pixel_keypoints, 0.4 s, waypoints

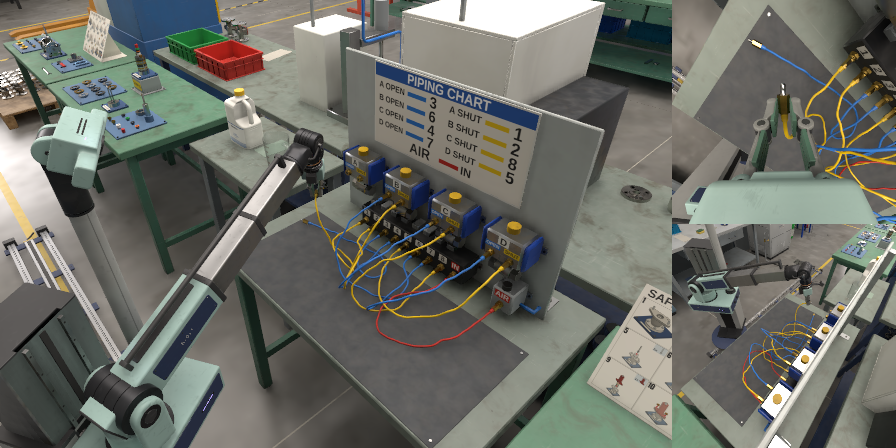R -67 -109 1639, 7 61 79, 99 2 -10, 14. Base. Camera 1125, -4 -79 -61

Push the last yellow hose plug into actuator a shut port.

R483399479486438480491440477 B500500500
